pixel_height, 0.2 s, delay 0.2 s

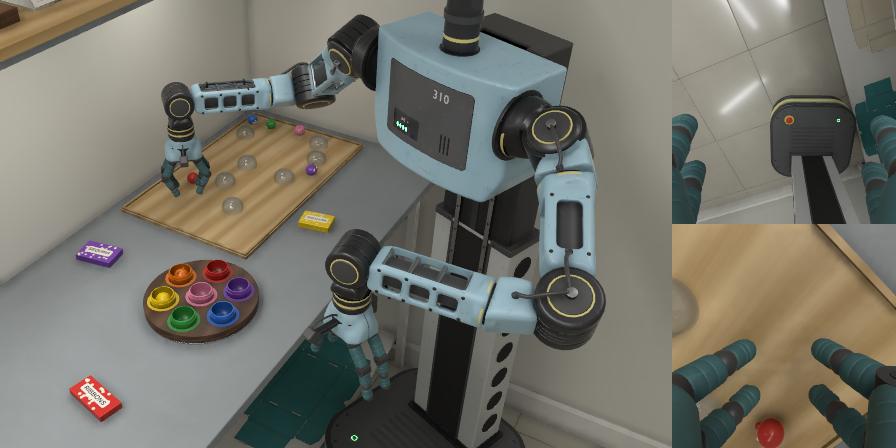R -333 991 1486, 0 100 -1, -98 0 -21, 36, tips 18 -26 131, 19 26 131, -19 26 131, -19 -26 131. L 38 916 858, 0 100 0, -64 0 77, 112, tips 19 66 131, 19 -66 131, -19 -66 131, -19 66 131. Base. Camera 1051, 1 59 80, 100 -2 0

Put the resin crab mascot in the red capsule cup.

R190162060501500500501t500500500i500500500r500500500 L348362135500500500500
